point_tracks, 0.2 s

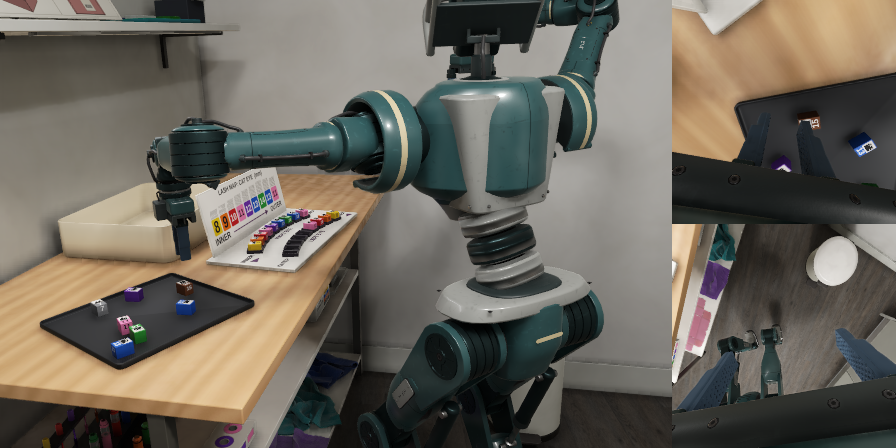R 356 -326 1625, 4 96 29, 89 -17 43, 110. L -316 57 1270, 5 95 30, 45 24 -86, 31. Base. Camera 1314, -4 -96 -29
0: (471.1, 52.4, 1.590)
1: (450.0, 101.5, 1.597)
2: (489.0, 97.6, 1.653)
10: (174.6, 194.3, 1.234)
11: (184.9, 254.1, 1.248)
12: (179.0, 247.0, 1.292)
base: (0.000, 0.000, 0.000)

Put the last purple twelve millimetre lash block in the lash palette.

0: (471.1, 52.5, 1.590)
1: (450.0, 101.6, 1.597)
2: (488.9, 97.6, 1.653)
10: (144.9, 203.8, 1.199)
11: (150.6, 265.9, 1.211)
12: (155.4, 256.8, 1.260)
